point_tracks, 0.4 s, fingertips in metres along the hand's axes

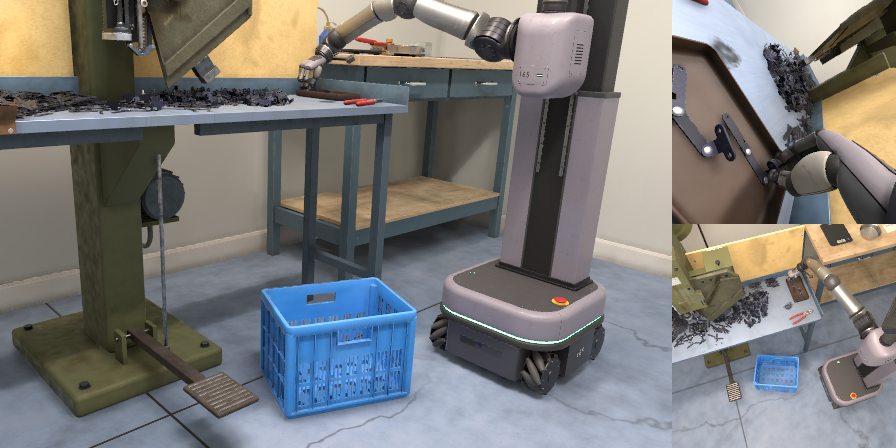R -94 -442 1951, -23 93 29, -70 5 -72, 0, tips 13 35 104, 20 46 105, 5 44 105, -9 34 53. Camera 903, 4 -96 -28
0: (314.2, 50.8, 1.916)
1: (308.5, 88.3, 1.958)
2: (304.0, 87.6, 1.944)
3 thumb: (0.013, 0.035, 0.104)
4 index: (0.020, 0.046, 0.105)
5 middle: (0.005, 0.044, 0.105)
6 ring: (-0.009, 0.034, 0.053)

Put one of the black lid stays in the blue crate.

0: (316.0, 39.8, 1.901)
1: (310.2, 77.8, 1.942)
2: (305.7, 77.1, 1.928)
3 thumb: (0.014, 0.046, 0.100)
4 index: (0.019, 0.040, 0.103)
5 middle: (0.004, 0.039, 0.102)
6 ring: (-0.009, 0.034, 0.051)
